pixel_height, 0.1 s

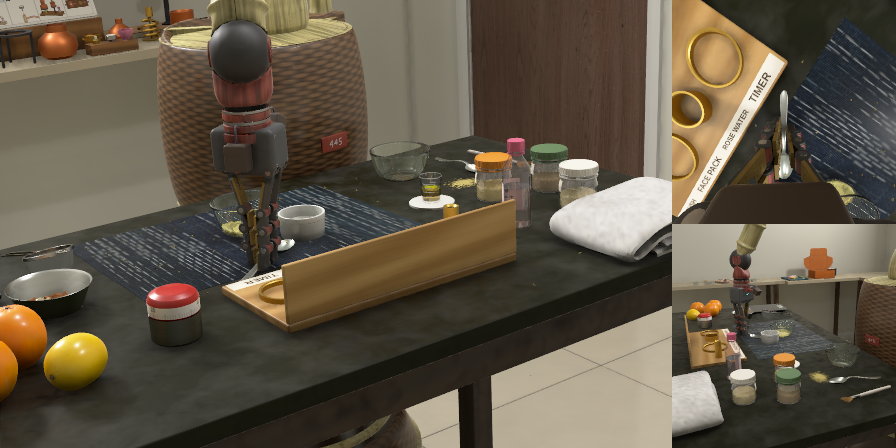R -138 518 1448, 1 100 -1, -93 1 36, 7. Camera 540, -2 32 95, 100 6 0

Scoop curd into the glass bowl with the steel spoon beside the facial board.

R259252022501500500518
